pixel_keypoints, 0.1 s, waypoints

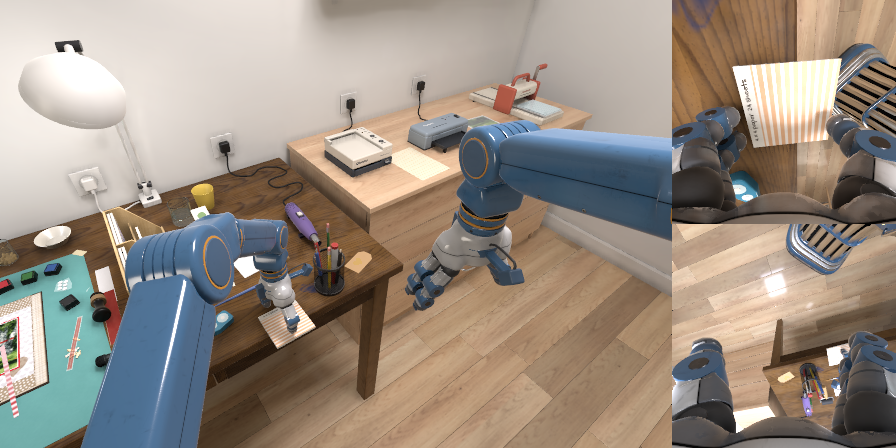R 191 89 563, 0 78 62, -97 15 -18, 115, tips 0 -72 116, 15 70 117, -15 70 117. L -130 205 876, 5 82 56, 56 45 -70, 80, tips 0 52 116, 15 -51 117, -15 -51 118. Camera 748, 0 -78 -62

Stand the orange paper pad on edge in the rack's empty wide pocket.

R642493499 L439574493455648501436611494t500497500i500503500m500503500
